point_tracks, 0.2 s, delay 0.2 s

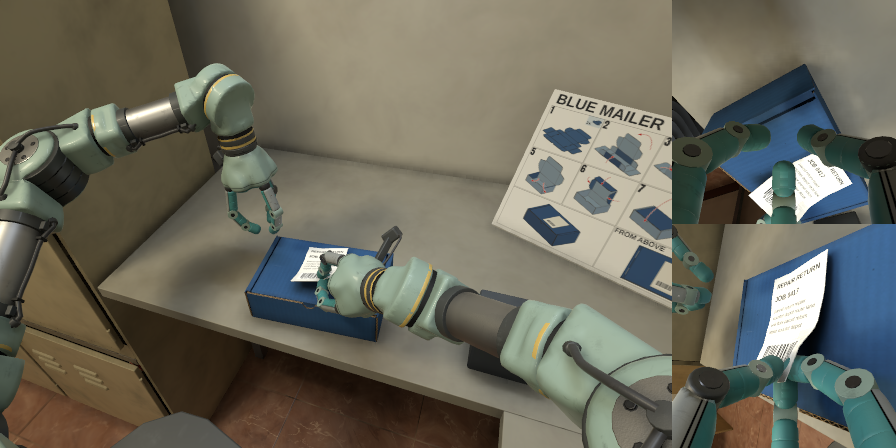R -16 92 688, -48 3 88, 37 91 18, 0, tips 0 -9 147, 7 4 146, -5 4 145. L -128 -1 763, 19 82 54, 27 -58 77, 23, tips 0 20 146, 17 -10 146, -17 -10 146. Base. Camera 615, -5 -77 -64
0: (364.6, 286.2, 0.583)
1: (322.8, 273.1, 0.686)
2: (327.4, 283.8, 0.689)
3: (0.000, -0.009, 0.147)
4: (0.007, 0.004, 0.146)
5: (-0.005, 0.004, 0.145)
10: (245.4, 163.8, 0.698)
11: (270.1, 215.7, 0.780)
12: (260.6, 229.3, 0.746)
13: (0.000, 0.020, 0.146)
14: (0.017, -0.010, 0.146)
15: (-0.017, -0.010, 0.146)
base: (0.000, 0.000, 0.000)

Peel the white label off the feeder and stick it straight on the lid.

0: (361.8, 287.6, 0.581)
1: (322.2, 273.3, 0.686)
2: (326.6, 284.1, 0.689)
3: (0.000, -0.004, 0.144)
4: (0.002, 0.001, 0.143)
5: (-0.002, 0.001, 0.143)
10: (292.7, 179.7, 0.679)
11: (308.3, 228.4, 0.768)
12: (300.5, 243.8, 0.736)
14: (0.018, -0.010, 0.146)
